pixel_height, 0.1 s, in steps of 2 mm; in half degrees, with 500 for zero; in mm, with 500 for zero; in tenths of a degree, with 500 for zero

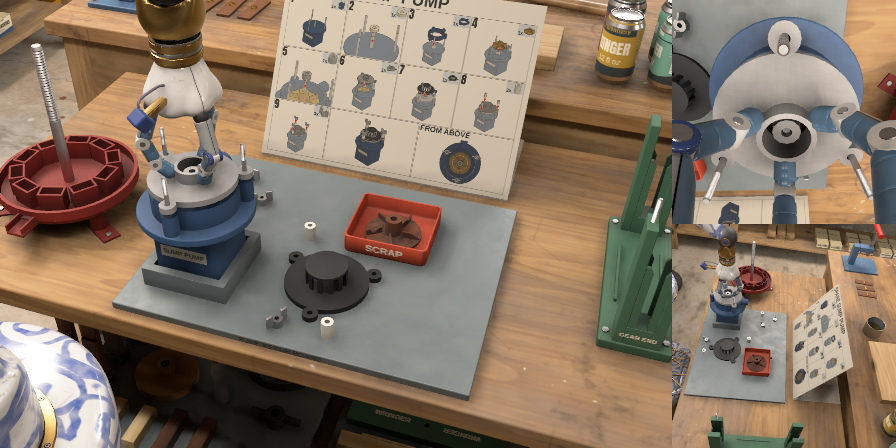R -177 548 814, 0 100 0, -63 0 77, 38, tips 0 -25 146, 24 15 146, -23 14 146. Base. Camera 1530, 0 62 79, 100 -1 0

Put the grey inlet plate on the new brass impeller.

R192167489500500500485t500516494i478488490m521489490
